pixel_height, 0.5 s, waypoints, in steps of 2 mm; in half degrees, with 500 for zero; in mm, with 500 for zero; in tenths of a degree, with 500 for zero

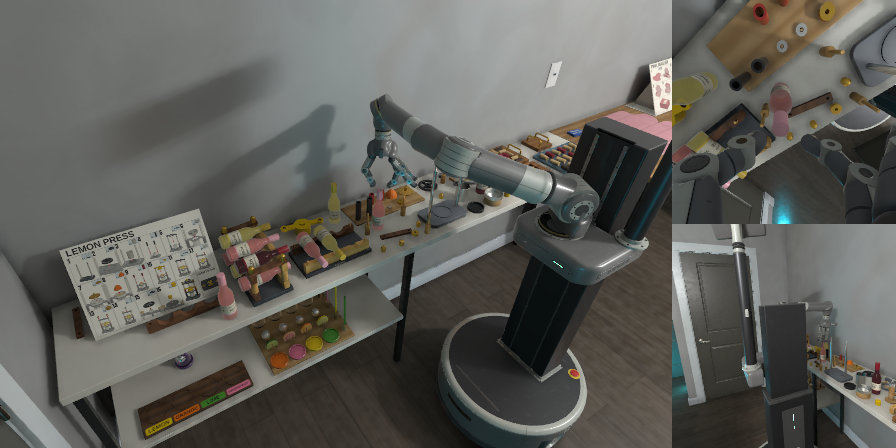R 160 885 1381, 1 99 -14, 99 -3 -16, 40, tips 0 -33 176, 30 121 160, 0 30 178, -30 123 159. Base. Camera 1906, -1 62 79, 100 1 0

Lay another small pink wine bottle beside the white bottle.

R380183506500500500500t500501500i500503497m500500500r500503497 B500500500
